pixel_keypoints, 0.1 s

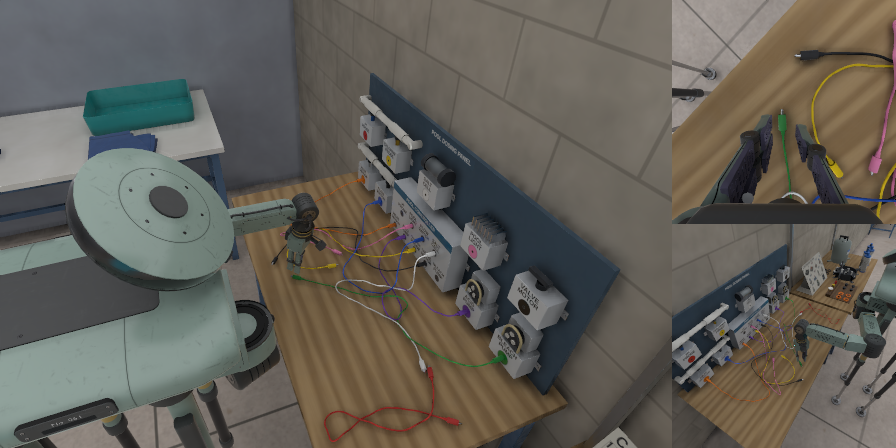R -130 130 1419, -16 72 68, 40 -58 71, 30. Base. Camera 1072, 0 -77 -63

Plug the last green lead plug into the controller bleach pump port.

R467528508460573507467559507 B500500500
